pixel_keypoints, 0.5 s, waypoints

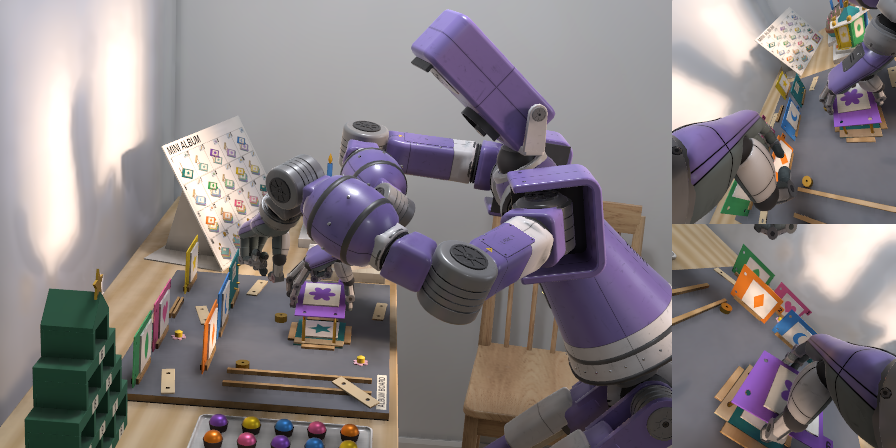R -26 143 1905, -9 91 41, -99 -10 1, 84, tips 15 -2 124, 24 98 125, 6 97 125, -10 44 55. L -114 93 1706, -6 96 28, 53 27 -80, 6, tips 17 -32 106, 18 -63 108, 7 -43 74, -10 -41 66. Base. Camera 763, 6 -96 -28

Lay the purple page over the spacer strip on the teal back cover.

R490537503509628502461621502t500511501i500494501m500495500r500500500 L433478500t500500500i500500500m500500500r500500500 B500500500
